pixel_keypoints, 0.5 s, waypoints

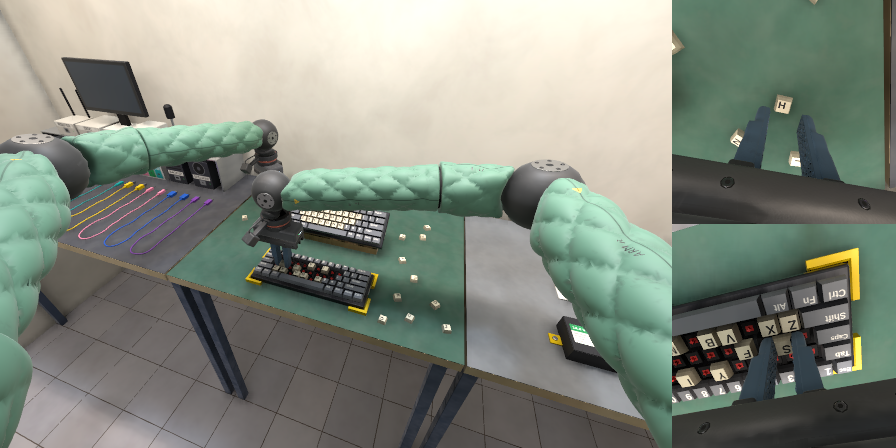R -136 95 757, 0 80 60, -94 -20 26, 16. L -218 -99 1000, -1 80 60, -67 -45 59, 28. Camera 570, 0 -80 -60

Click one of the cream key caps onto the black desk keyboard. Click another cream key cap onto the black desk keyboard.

R440494492455554490437547495 L431407500
